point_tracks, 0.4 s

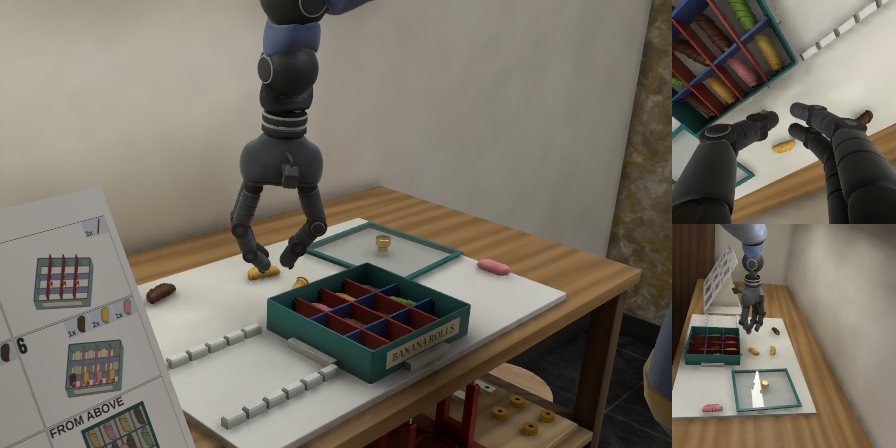R -86 42 1160, -9 92 38, -99 -3 -17, 13, tips 0 -19 176, 15 17 178, -15 17 178. Base. Camera 533, 5 -94 -34
0: (279.9, 172.3, 1.114)
1: (285.8, 253.1, 1.162)
2: (262.4, 252.5, 1.157)
3: (0.000, -0.019, 0.176)
4: (0.015, 0.017, 0.178)
5: (-0.015, 0.017, 0.178)
base: (0.000, 0.000, 0.000)

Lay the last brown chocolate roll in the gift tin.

0: (204.2, 170.0, 1.119)
1: (206.9, 251.9, 1.163)
2: (186.1, 246.2, 1.169)
3: (0.000, -0.018, 0.176)
4: (0.015, 0.016, 0.178)
5: (-0.015, 0.016, 0.178)
